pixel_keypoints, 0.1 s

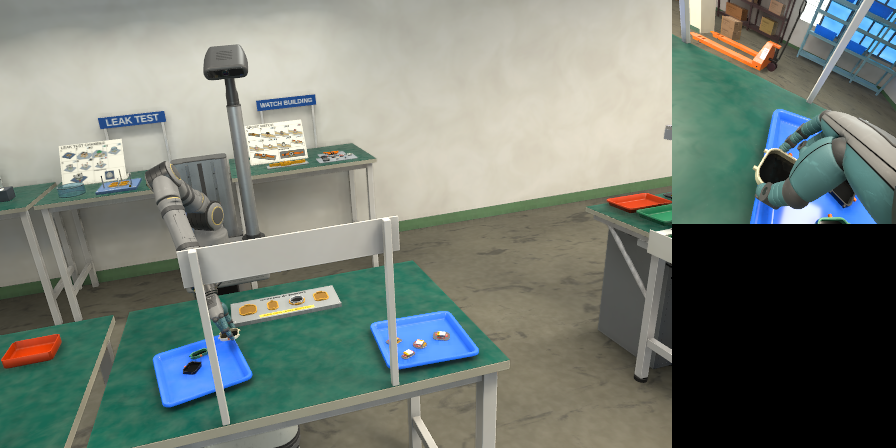R -284 294 1355, 46 82 33, 14 30 -94, 27, tips 13 12 104, 13 65 105, 5 37 54. Base. Camera 777, -9 -94 -34

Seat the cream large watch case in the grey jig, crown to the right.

R380590552402639533397648544t501512498i501488498m500501499 B500500500
